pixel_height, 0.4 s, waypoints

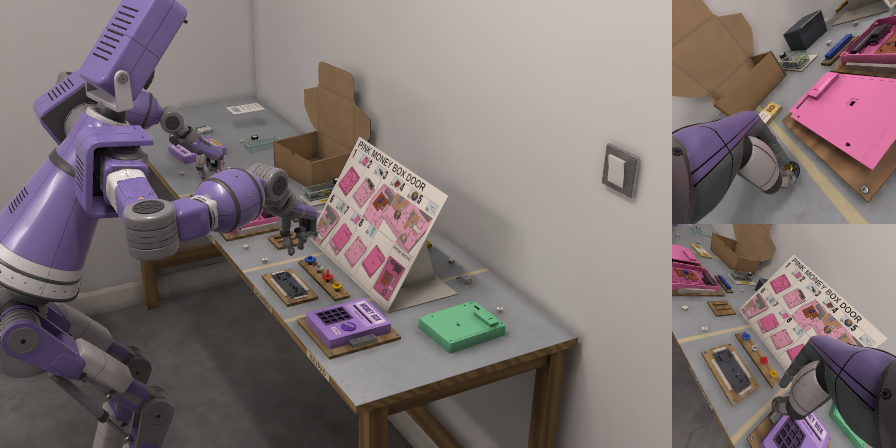R -91 949 1841, 0 100 0, 63 0 78, 6, tips 15 31 124, 15 62 125, 7 43 74, -10 40 66. L -374 1102 2567, 0 100 0, -98 0 -20, 3, tips 15 -33 124, 16 -59 126, 7 -44 68, -10 -41 60. Base. Camera 1122, 0 44 90, 100 0 0

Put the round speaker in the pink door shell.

R295246172500500500499t500500500i501499500m500500499r500500500 L211171055501501500497t501496499i501505499m500500499r500500500 B500500500
